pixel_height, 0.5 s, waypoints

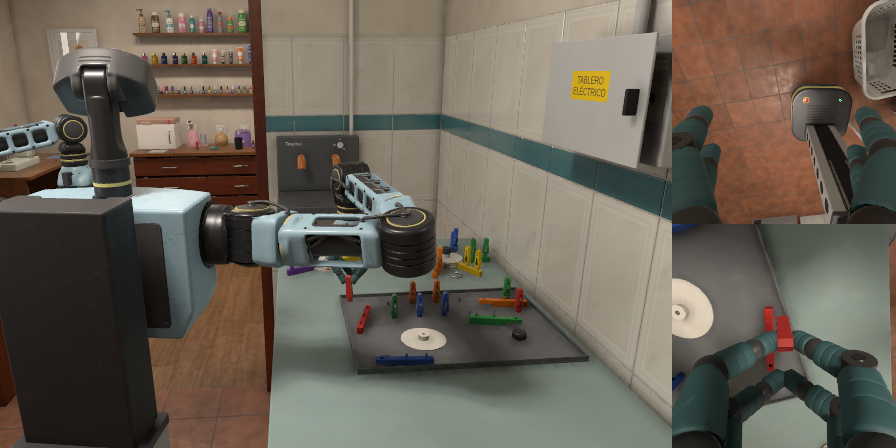R 30 441 1099, 0 100 1, -98 0 22, 5, tips 19 -10 130, 19 11 131, -19 5 128, -19 -5 128. L -633 353 1271, 0 100 1, 100 0 -10, 112, tips 19 66 131, 19 -66 131, -19 -66 131, -19 66 131. Base. Camera 582, 0 28 96, 100 1 0

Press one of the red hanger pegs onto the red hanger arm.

R350273138499500500495t500522488i500463474m500473481r500527481 L084217225499500500500 B496500501
